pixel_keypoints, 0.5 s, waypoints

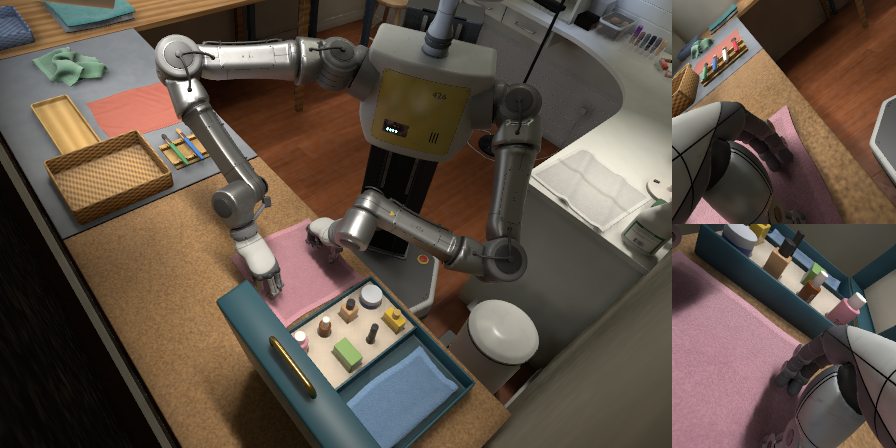R -176 145 1166, -11 65 76, 61 65 -46, 50, tips 13 18 135, 25 84 136, 7 83 136, -11 43 71. L -31 69 1251, -11 64 76, 61 65 -46, 49, tips 13 -18 134, 26 -83 135, 7 -83 135, -11 -44 71. Base. Camera 1016, 11 -64 -76

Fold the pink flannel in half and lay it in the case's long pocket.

R429543501424575497435596506t501507500i500493500m500495500r500500500 L492495501493547505482528497t501494500i500505500m500505500r500500500
